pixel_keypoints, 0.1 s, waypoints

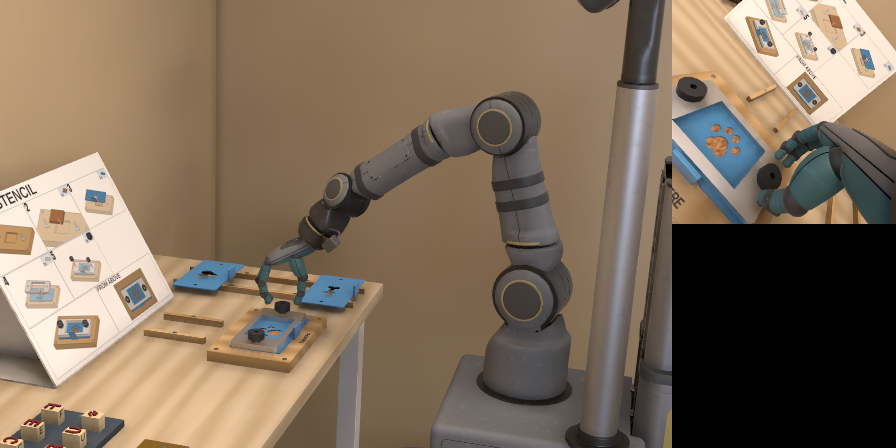R -92 127 1846, -2 96 27, -98 -8 19, 37, tips 13 14 104, 20 64 106, 5 64 106. Base. Camera 1549, 4 -96 -28

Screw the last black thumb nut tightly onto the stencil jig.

R446508500462603510428610491t500500500i500501500m501500500 B500500500
